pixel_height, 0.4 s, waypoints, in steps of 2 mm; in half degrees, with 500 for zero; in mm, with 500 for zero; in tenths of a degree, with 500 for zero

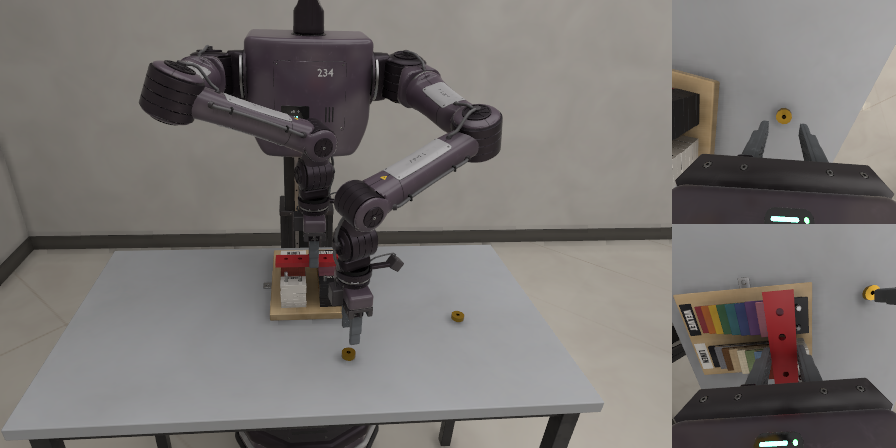R -35 583 936, 0 100 0, 8 0 -100, 35. L 48 639 752, 0 100 0, 26 0 -97, 43. Base. Camera 1553, 1 47 88, 100 -3 0

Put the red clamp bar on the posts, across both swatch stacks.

R312257485500500500465 L350329457500500500500 B500500500
